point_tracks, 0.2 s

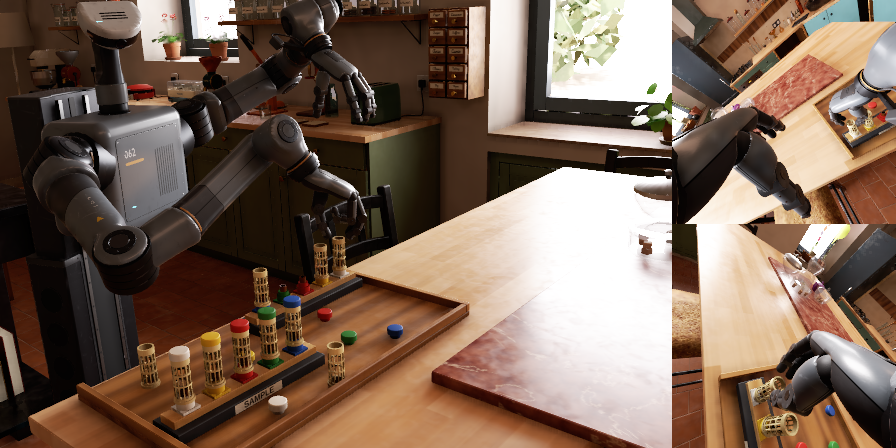R 4 14 1345, 4 95 30, 100 -6 4, 27, tips 17 25 124, 25 68 125, 6 68 125, -13 41 67. L 6 -234 1459, 5 95 30, -80 -14 58, 96, tips 17 13 122, 29 -106 123, 6 -107 125, -18 -107 121. Camera 549, -4 -95 -30
0: (334.6, 170.2, 1.309)
1: (325.2, 230.7, 1.344)
2: (349.0, 229.4, 1.346)
3: (0.017, 0.025, 0.124)
4: (0.025, 0.068, 0.125)
5: (0.006, 0.068, 0.125)
6: (-0.013, 0.041, 0.067)
10: (335.4, 54.9, 1.423)
11: (316.4, 111.5, 1.492)
12: (360.5, 114.4, 1.425)
13: (0.017, 0.013, 0.122)
14: (0.029, -0.106, 0.123)
15: (0.006, -0.107, 0.125)
16: (-0.018, -0.107, 0.121)

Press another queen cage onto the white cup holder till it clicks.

0: (334.9, 174.4, 1.312)
1: (326.4, 234.6, 1.347)
2: (348.5, 233.3, 1.349)
3: (0.017, 0.027, 0.123)
4: (0.025, 0.065, 0.125)
5: (0.006, 0.065, 0.125)
6: (-0.014, 0.040, 0.067)
10: (335.3, 55.0, 1.423)
11: (316.4, 111.6, 1.493)
12: (360.4, 114.4, 1.425)
